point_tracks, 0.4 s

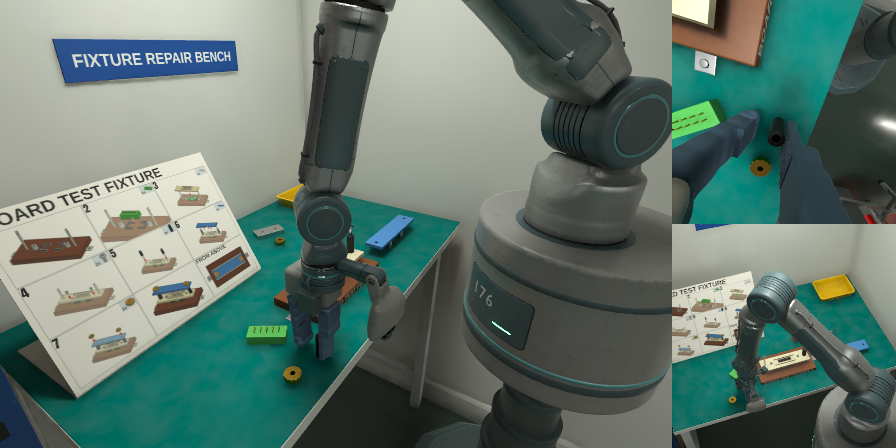R -20 208 630, 0 90 43, 83 23 -50, 32. Base. Camera 483, 0 -90 -43
0: (321.8, 287.3, 0.579)
1: (310.6, 340.6, 0.643)
2: (335.9, 352.9, 0.617)
base: (0.000, 0.000, 0.000)

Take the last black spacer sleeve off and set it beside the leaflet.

0: (325.4, 261.6, 0.564)
1: (313.5, 318.7, 0.628)
2: (339.5, 330.4, 0.602)
